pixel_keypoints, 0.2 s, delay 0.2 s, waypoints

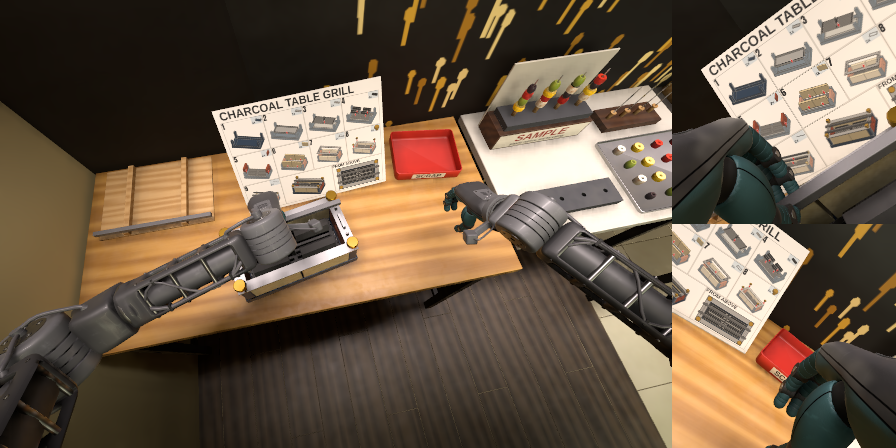R 268 -16 698, 0 40 91, -17 -90 40, 36, tips 15 21 125, 24 72 125, 7 72 125, -10 41 66. L -139 -6 730, -2 36 93, 38 87 -32, 7, tips 15 -36 124, 24 -57 125, 7 -58 125, -10 -42 56. Base. Head 1 66. Camera 824, 0 -40 -91

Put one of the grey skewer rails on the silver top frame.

R639448499620502501613473497t500500500i500500500m500501500r500500499 L440469522449506520446495517t502480492i498510496m499509496r500501501 B500500500 E500500
